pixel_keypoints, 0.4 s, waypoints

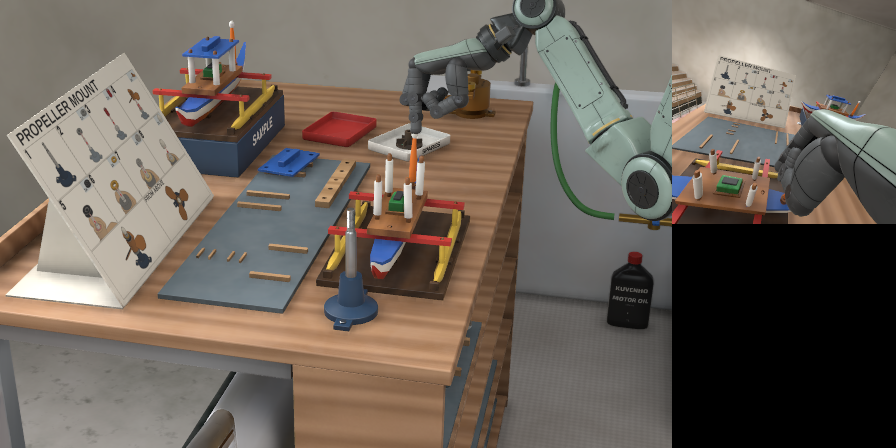R 136 -162 1794, -30 94 15, -87 -34 36, 0, tips 27 53 97, 23 58 149, 8 52 90, -14 48 80. Base. Camera 804, -1 -91 -42

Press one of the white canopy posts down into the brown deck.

R615264491591371487580363485t501500500i500500500m500500500r500500500 B500500500
